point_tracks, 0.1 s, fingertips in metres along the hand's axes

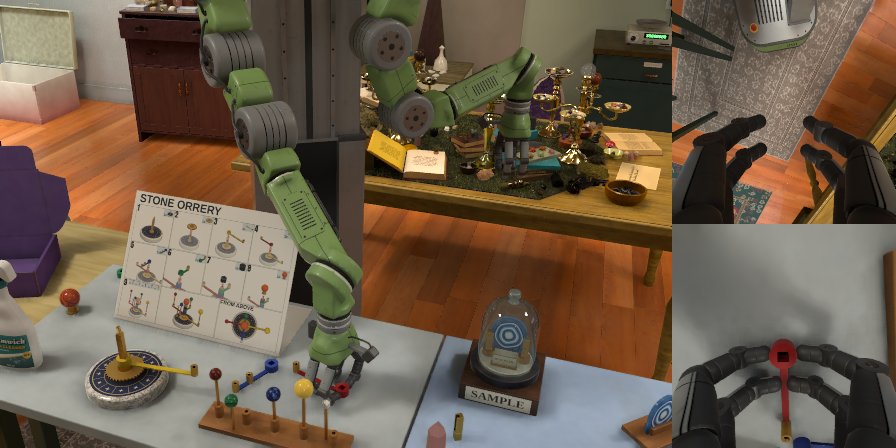R -4 307 1253, 0 88 47, -59 38 -72, 22, tips 18 -19 130, 18 19 130, -18 10 130, -18 -10 130. L 425 -134 1675, 0 89 46, -2 -46 89, 40, tips 18 28 147, 18 -28 147, -18 -28 147, -18 28 146. Base. Camera 847, 0 -89 -46
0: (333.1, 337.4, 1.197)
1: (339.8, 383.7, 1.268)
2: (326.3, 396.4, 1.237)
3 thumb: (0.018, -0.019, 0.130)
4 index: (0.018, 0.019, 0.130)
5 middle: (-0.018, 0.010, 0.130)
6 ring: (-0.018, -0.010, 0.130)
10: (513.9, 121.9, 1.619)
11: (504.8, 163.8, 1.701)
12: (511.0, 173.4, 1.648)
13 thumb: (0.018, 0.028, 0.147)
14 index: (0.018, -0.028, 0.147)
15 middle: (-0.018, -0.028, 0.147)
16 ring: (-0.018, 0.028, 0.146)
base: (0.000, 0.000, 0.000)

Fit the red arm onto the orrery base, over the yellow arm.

0: (332.6, 337.7, 1.198)
1: (337.0, 386.2, 1.264)
2: (328.3, 394.4, 1.244)
3 thumb: (0.018, -0.016, 0.129)
4 index: (0.018, 0.015, 0.128)
5 middle: (-0.018, 0.005, 0.127)
6 ring: (-0.018, -0.005, 0.127)
10: (513.9, 121.9, 1.619)
11: (504.9, 163.8, 1.701)
12: (511.0, 173.4, 1.648)
14 index: (0.018, -0.028, 0.146)
15 middle: (-0.018, -0.028, 0.146)
